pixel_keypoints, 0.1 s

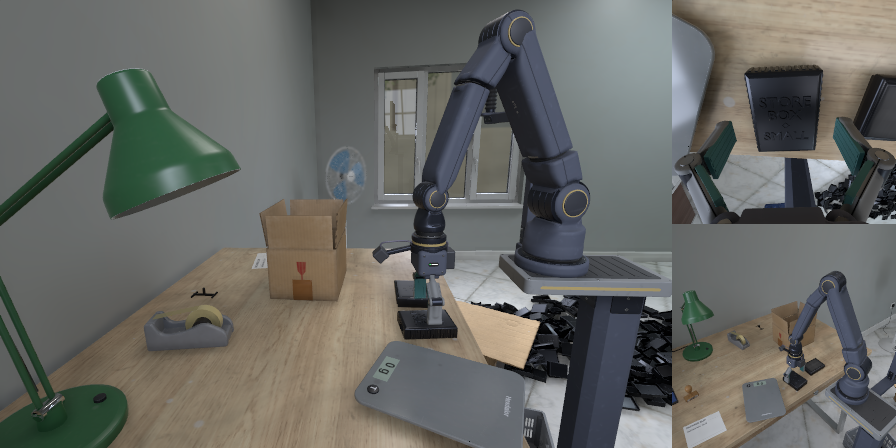R 180 171 687, 3 97 24, -2 -24 97, 96. Camera 1261, -3 -97 -24

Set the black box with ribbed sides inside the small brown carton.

R591549504
